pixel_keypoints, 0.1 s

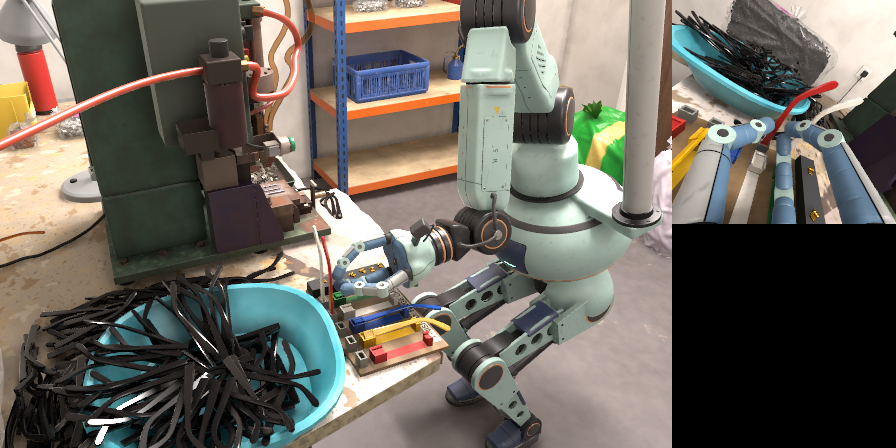R 11 87 904, -91 31 -27, -39 -45 80, 11, tips 0 -21 146, 8 5 146, -9 5 146. Base. Camera 593, -3 -87 -49

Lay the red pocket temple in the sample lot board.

R572546499507591499500576499i500500500m500500500 B500500500
